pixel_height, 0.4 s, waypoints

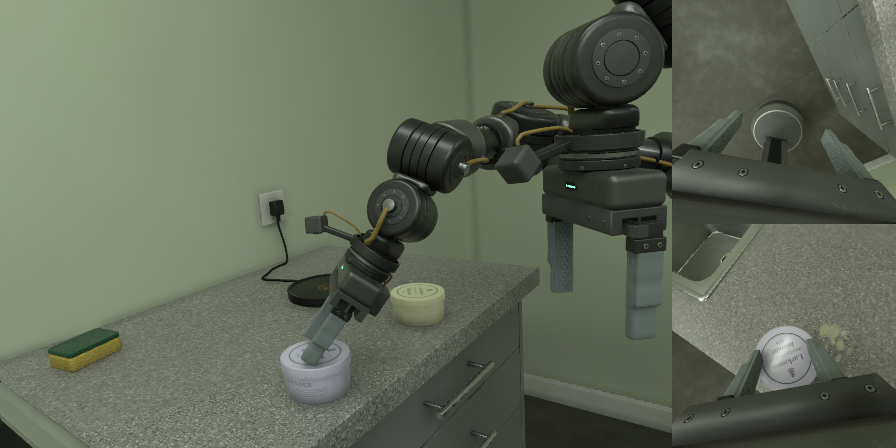R -55 276 629, -62 78 0, 0 0 100, 62. L 223 177 445, -1 100 0, -9 0 100, 110. Camera 343, -2 19 98, 100 9 0

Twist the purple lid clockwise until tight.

R315346060500499494500 L587302162500500499500
